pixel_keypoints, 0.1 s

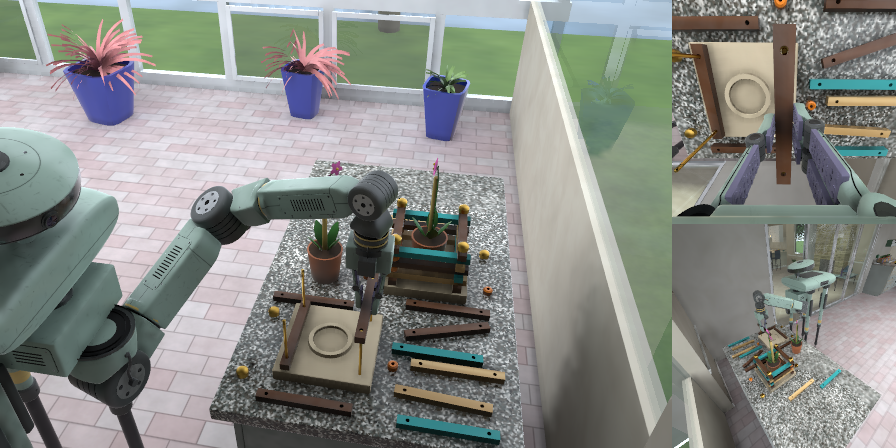R 62 149 1161, -1 81 59, 98 12 -15, 19. Base. Camera 967, 0 -81 -59

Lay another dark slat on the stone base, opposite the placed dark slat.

R533545503526613502535616504 B500500500
